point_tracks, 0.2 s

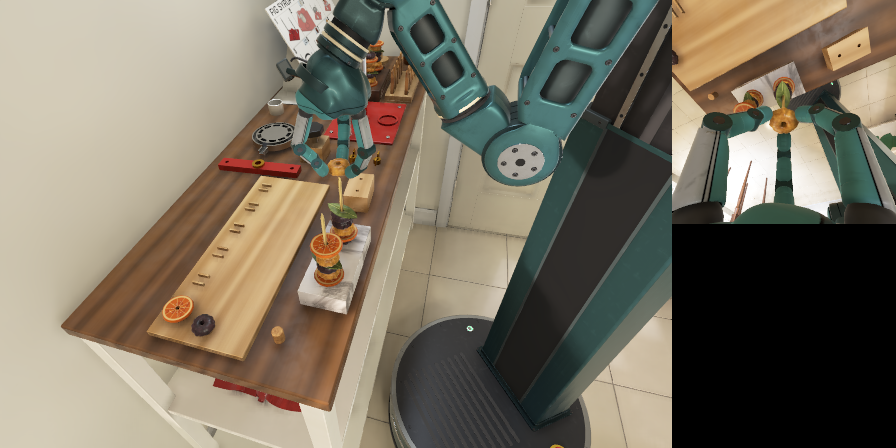R 4 -91 559, 6 72 69, 95 -26 19, 31, tips 0 -25 152, 21 12 152, -19 11 152. Base. Camera 1356, -7 -73 -69
0: (332.5, 83.7, 0.477)
1: (321.8, 166.3, 0.554)
2: (353.8, 158.5, 0.564)
3: (0.000, -0.025, 0.152)
4: (0.021, 0.012, 0.152)
5: (-0.019, 0.011, 0.152)
base: (0.000, 0.000, 0.000)

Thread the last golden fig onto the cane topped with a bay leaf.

0: (333.6, 89.9, 0.482)
1: (327.5, 169.8, 0.561)
2: (349.9, 164.3, 0.567)
3: (0.000, -0.019, 0.150)
4: (0.015, 0.007, 0.149)
5: (-0.013, 0.006, 0.150)
